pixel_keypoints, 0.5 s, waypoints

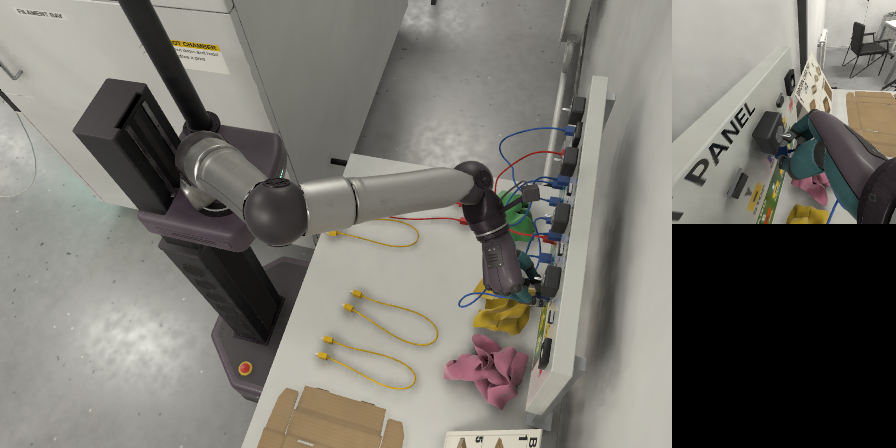R 365 123 998, 76 49 42, -30 85 -43, 2, tips 8 37 123, 15 62 126, 7 45 63, -10 43 56, -22 42 51. Base. Camera 1276, -14 -50 -85

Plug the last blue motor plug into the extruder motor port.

R660555502704593501703606504t509521493i505474490m500500500r500500500l500500500 B500500500
